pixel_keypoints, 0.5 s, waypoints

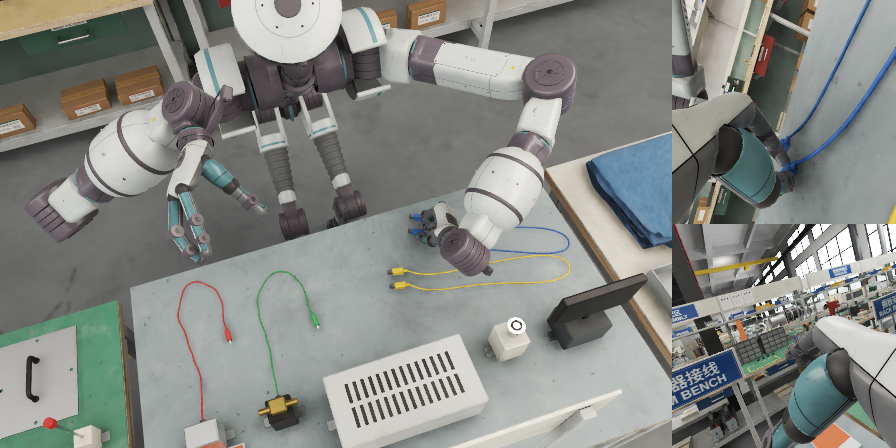R -175 7 883, 63 77 4, -54 47 -70, 119, tips 21 -14 152, 30 130 154, 6 130 155. L 225 19 1390, -46 24 86, -23 90 -37, 0, tips 21 -45 151, 24 -73 153, 9 -54 81. Camera 1214, -8 -54 -84

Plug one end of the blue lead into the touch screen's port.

R350422500 L614491492t505470488i506530487m500499497
